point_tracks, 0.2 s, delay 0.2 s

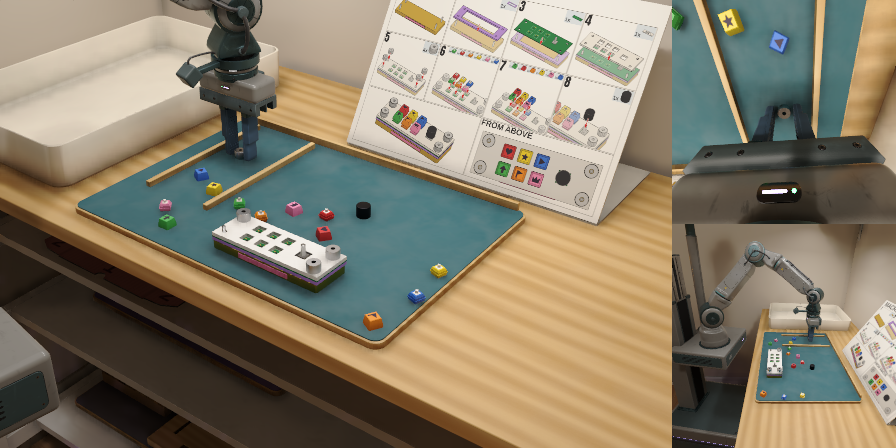R -143 -114 1398, 0 86 51, -80 -31 52, 26. Camera 1428, 0 -86 -52
0: (235.3, 72.4, 1.337)
1: (251.4, 151.3, 1.386)
2: (228.8, 143.3, 1.410)

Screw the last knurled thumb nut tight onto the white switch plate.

0: (234.7, 69.7, 1.333)
1: (247.8, 147.7, 1.386)
2: (231.4, 142.0, 1.403)
